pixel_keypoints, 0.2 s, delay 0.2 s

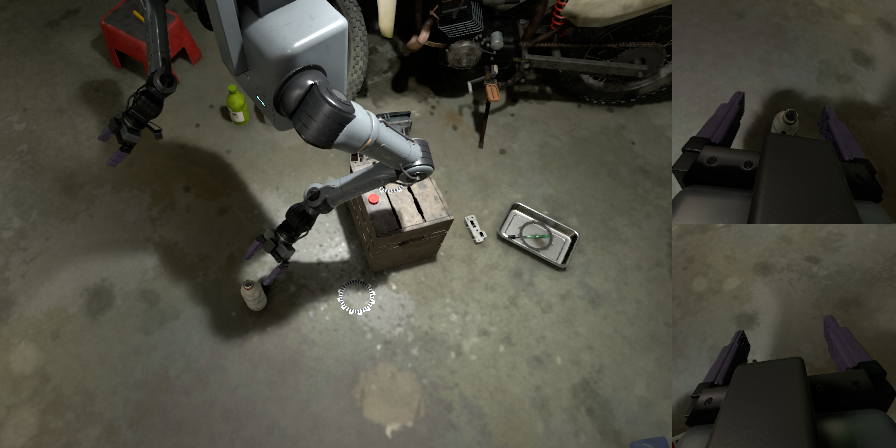R -699 -227 1424, -73 58 36, -44 -80 40, 94. L -232 133 1383, -63 72 28, -64 -69 34, 94. Base. Camera 1613, 0 -45 -90

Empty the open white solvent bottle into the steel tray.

R295350500 L459519562425539562445579562
